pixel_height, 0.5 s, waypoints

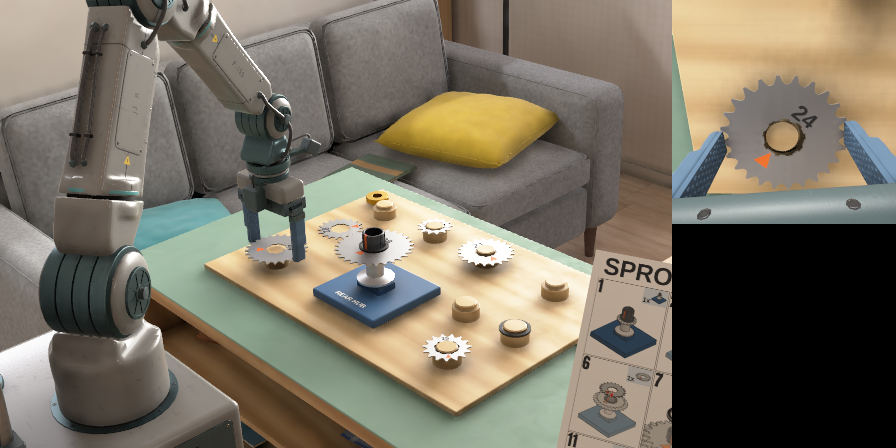R -148 803 1568, 0 100 1, 71 0 -70, 97. Base. Camera 850, -3 44 90, 100 6 0

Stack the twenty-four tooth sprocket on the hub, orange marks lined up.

R307208129500464499490 B500500500
